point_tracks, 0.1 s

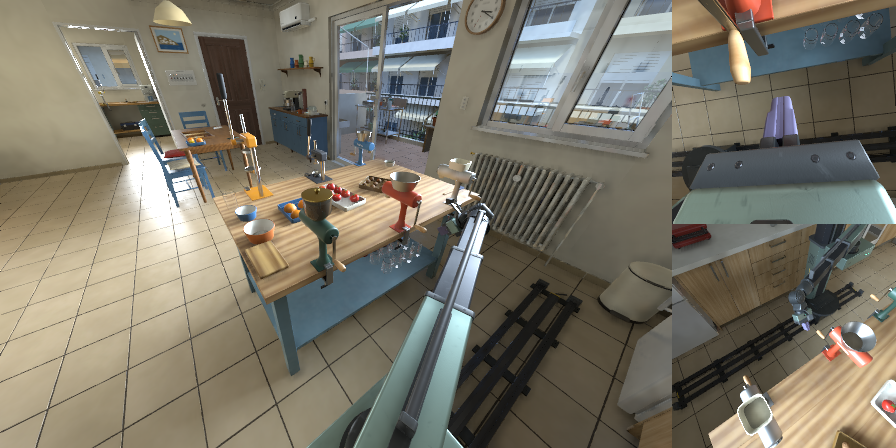R 473 29 996, -36 36 86, 82 -32 47, 0. Base. Camera 1441, 0 -84 -55
0: (464.4, 219.6, 0.893)
1: (439.9, 230.4, 0.992)
2: (442.6, 228.9, 1.001)
base: (0.000, 0.000, 0.000)

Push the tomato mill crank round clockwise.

0: (458.3, 218.7, 0.905)
1: (435.7, 231.1, 1.002)
2: (438.4, 229.6, 1.011)
